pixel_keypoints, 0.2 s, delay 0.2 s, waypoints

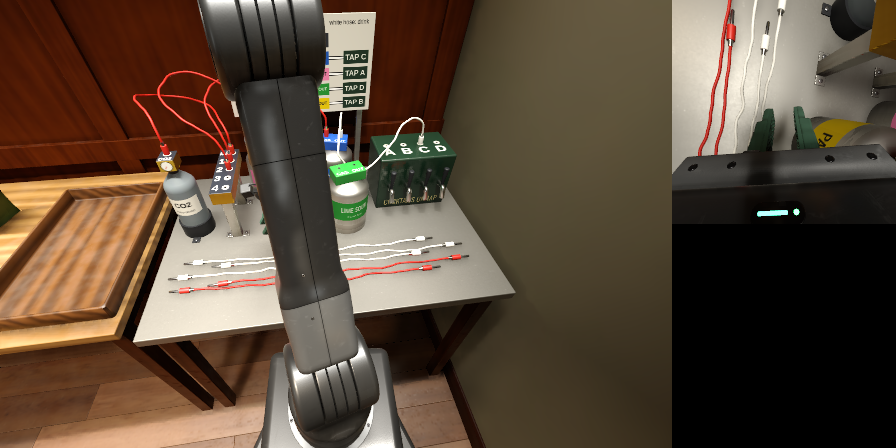R -193 5 795, -46 54 70, -35 -84 42, 23. Base. Head -2 45. Camera 697, 0 -71 -71

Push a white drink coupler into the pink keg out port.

R418485532398531506400512514 B500500500 E502500
